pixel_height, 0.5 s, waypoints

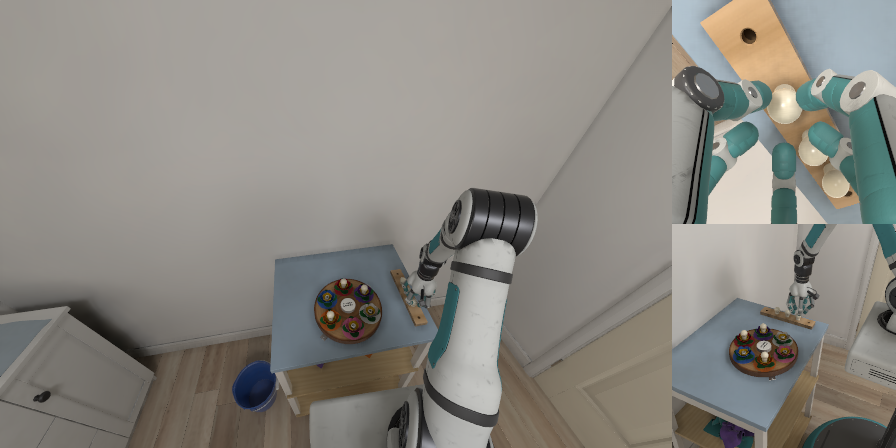R 322 803 510, 0 100 0, -30 0 95, 37, tips 0 -27 146, 25 -8 146, 15 21 147, -15 21 146, -25 -8 146. Base. Camera 873, 0 63 77, 100 0 0

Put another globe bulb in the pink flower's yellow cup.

R413301046500500500501t500500500i500500500m500500500r500500500l500500500 B500500500
